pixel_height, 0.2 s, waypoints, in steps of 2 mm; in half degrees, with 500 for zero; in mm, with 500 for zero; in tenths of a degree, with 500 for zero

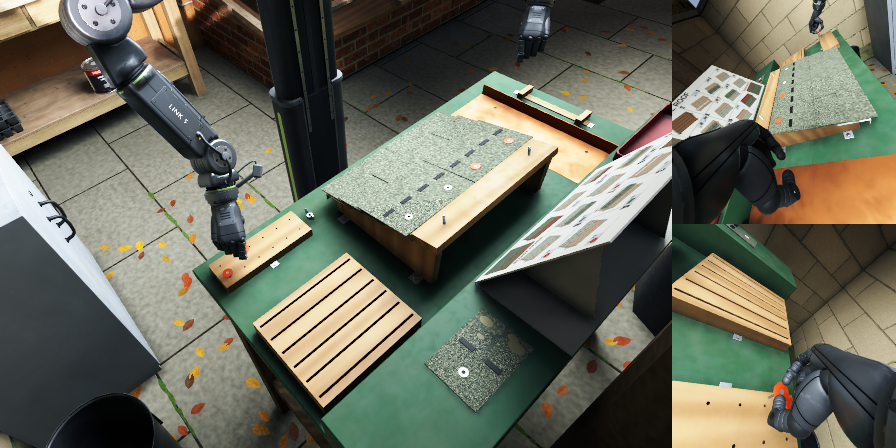R -249 729 558, 0 100 0, 19 0 -98, 8, tips 14 24 91, 15 52 92, 5 37 56, -8 35 50, -18 34 45. L 405 604 1013, 0 100 0, 33 0 94, 8, tips 14 -25 90, 15 -54 92, 5 -36 62, -9 -34 55, -18 -33 50. Base. Camera 1625, -6 76 65, 100 8 0

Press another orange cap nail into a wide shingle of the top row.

R266235462498488500492t500502499i501496499m500500500r500499501l501500501 L519058510500499501501t500500500i501500500m500500500r500499499l500500500 B500500500
